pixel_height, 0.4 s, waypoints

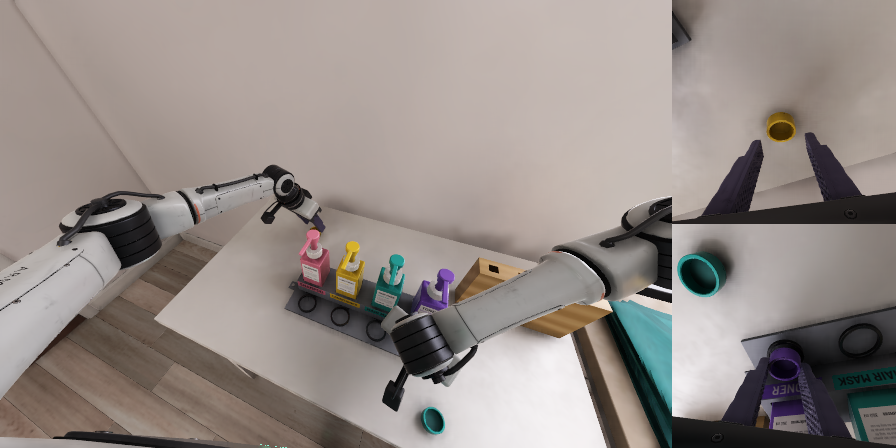R 187 548 172, 30 91 29, -69 0 72, 38. L -74 537 540, 25 91 34, -81 0 59, 54. Base. Camera 587, 0 70 71, 100 0 0

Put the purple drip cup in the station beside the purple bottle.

R416342030500500500497 L313223051 B500500500
